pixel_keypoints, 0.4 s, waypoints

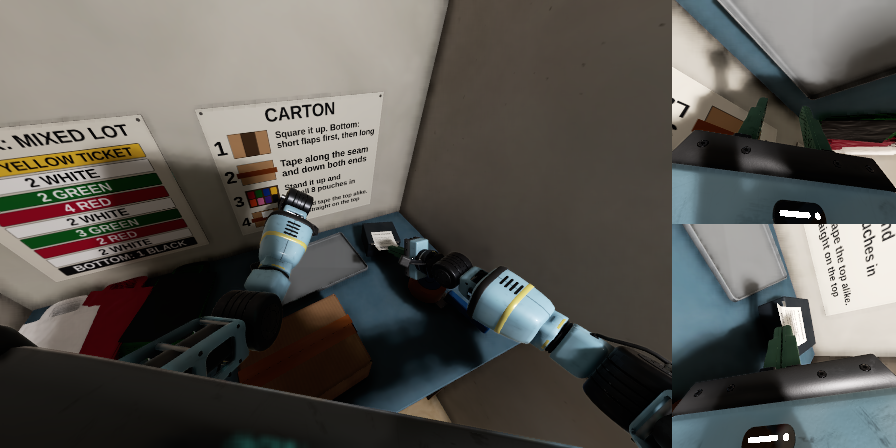R 184 84 730, -48 -14 87, -5 -98 -19, 0. L -201 52 758, -46 52 72, -39 61 -69, 46. Base. Head 9 41. Camera 649, 0 -75 -66

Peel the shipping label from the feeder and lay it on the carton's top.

R596540393561530409561520409 L451493498434531498445511498 B500500500 E501500
